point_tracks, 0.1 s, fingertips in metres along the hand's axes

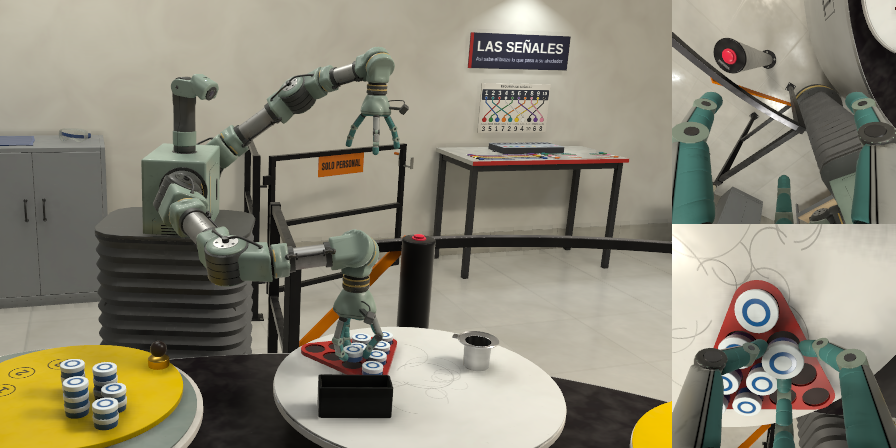R 37 286 1672, -4 97 25, -98 -9 18, 40, tips 0 -29 146, 24 13 146, -24 14 146. L 111 -230 2186, -4 96 26, 2 26 -97, 142, tips 0 82 147, 71 -41 147, -71 -41 147. Base. Camera 837, 4 -97 -26
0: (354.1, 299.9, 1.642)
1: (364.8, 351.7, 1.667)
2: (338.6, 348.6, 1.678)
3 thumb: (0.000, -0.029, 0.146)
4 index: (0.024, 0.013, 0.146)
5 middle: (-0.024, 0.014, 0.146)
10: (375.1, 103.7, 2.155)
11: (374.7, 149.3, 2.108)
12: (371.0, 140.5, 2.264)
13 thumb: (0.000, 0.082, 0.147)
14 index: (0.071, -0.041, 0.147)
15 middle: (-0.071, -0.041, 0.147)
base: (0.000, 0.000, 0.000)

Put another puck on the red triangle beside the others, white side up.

0: (353.9, 305.3, 1.645)
1: (361.2, 356.5, 1.672)
2: (341.6, 354.1, 1.680)
3 thumb: (0.000, -0.018, 0.143)
4 index: (0.010, 0.005, 0.141)
5 middle: (-0.010, 0.006, 0.140)
10: (375.1, 103.7, 2.155)
11: (374.8, 149.3, 2.108)
12: (371.0, 140.6, 2.264)
